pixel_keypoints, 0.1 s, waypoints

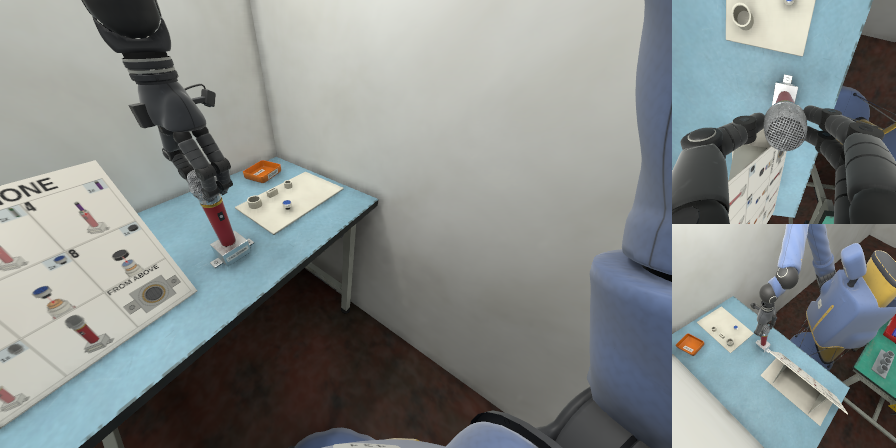R -267 -81 451, 0 76 65, 84 35 -41, 46, tips 0 -34 176, 15 34 178, -15 34 178. Base. Camera 1194, 0 -76 -65

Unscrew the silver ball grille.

R339345497354440464380438532t500518494i500484496m500486496 B500500499
